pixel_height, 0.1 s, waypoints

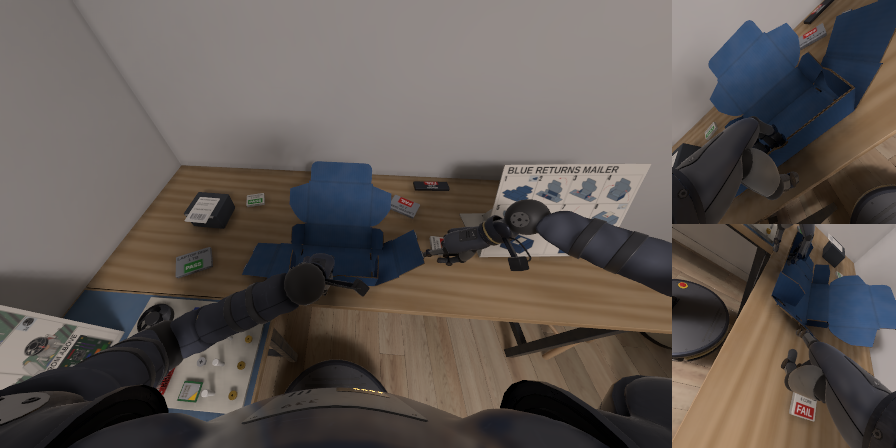R 330 568 299, 20 98 -6, -93 21 30, 0, tips 30 83 88, 27 145 94, 5 40 64, -10 38 59, -21 38 54. L -27 584 250, 0 100 -7, -13 -7 -99, 34, tips 15 -21 124, 21 -72 125, 5 -68 125, -12 -67 121, -28 -71 110. Base. Head -1 52. Camera 664, 0 79 61, 100 0 0

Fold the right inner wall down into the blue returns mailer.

R452263096500500501500t501500499i499497504m500500500r500500500l501500501 L322275104501513499505t500502500i500497500m499494501r500492501l501494499 B500500499 E503499
